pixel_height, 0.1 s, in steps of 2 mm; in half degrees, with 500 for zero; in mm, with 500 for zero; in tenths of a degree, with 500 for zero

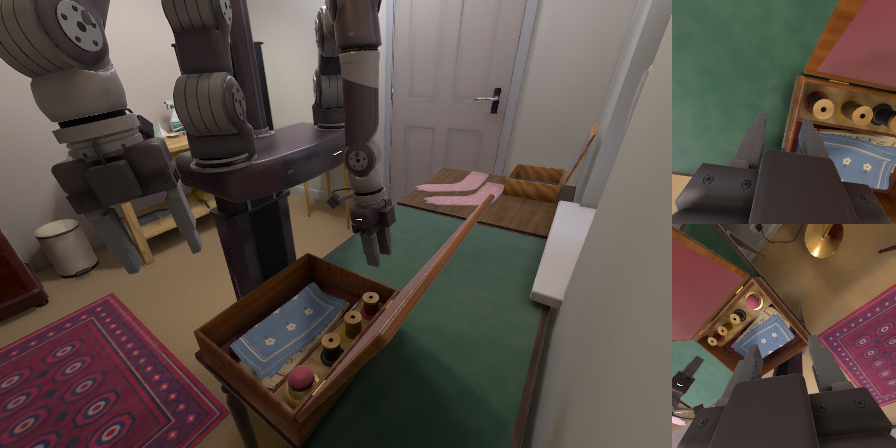R -219 186 306, 12 99 0, -92 11 -37, 60. L 75 385 566, 14 98 -10, -61 1 -79, 43. Base. Camera 1269, -3 47 88, 100 6 0

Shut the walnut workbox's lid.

R181248546500518495500 L392245442505499507500 B500500500
